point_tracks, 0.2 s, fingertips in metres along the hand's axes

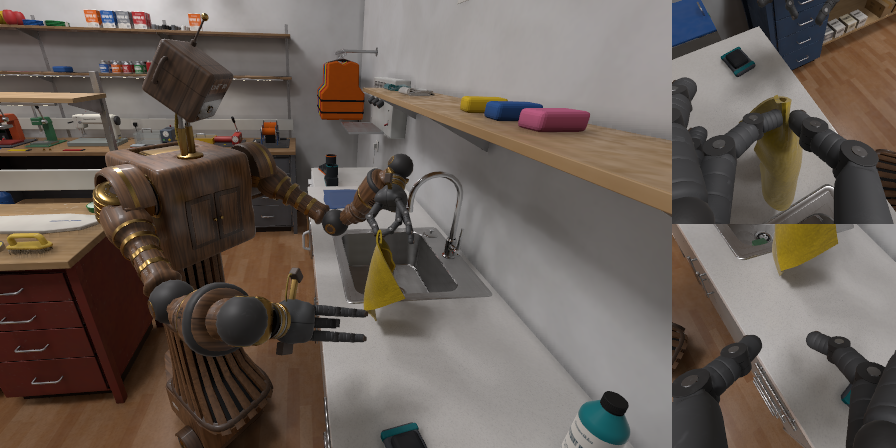R -33 204 706, 47 25 85, 88 -4 -47, 38, tips 0 -29 145, 23 101 131, 0 27 147, -23 101 131. L 122 19 895, -31 82 -48, -90 -10 42, 1, tips 0 12 144, 23 -78 145, 0 -7 146, -23 -78 145. Camera 1609, 2 -90 -43
0: (285.6, 319.8, 0.604)
1: (307.7, 318.6, 0.720)
2: (331.4, 321.3, 0.692)
3 thumb: (0.000, -0.029, 0.145)
4 index: (0.023, 0.101, 0.131)
5 middle: (0.000, 0.027, 0.147)
6 ring: (-0.023, 0.101, 0.131)
10: (390.9, 195.0, 0.952)
11: (376.9, 229.8, 0.899)
12: (384.6, 230.7, 0.890)
13 thumb: (0.000, 0.012, 0.144)
14 index: (0.023, -0.078, 0.145)
15 middle: (0.000, -0.007, 0.146)
16 ring: (-0.023, -0.078, 0.145)

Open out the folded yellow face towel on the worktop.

0: (290.6, 315.1, 0.622)
1: (310.0, 304.5, 0.742)
2: (333.5, 308.7, 0.716)
4 index: (0.023, 0.103, 0.129)
6 ring: (-0.023, 0.103, 0.129)
10: (385.3, 190.4, 0.960)
11: (368.1, 222.5, 0.905)
12: (375.0, 223.4, 0.895)
13 thumb: (0.000, 0.000, 0.139)
15 middle: (0.000, 0.011, 0.136)
16 ring: (-0.023, -0.077, 0.145)
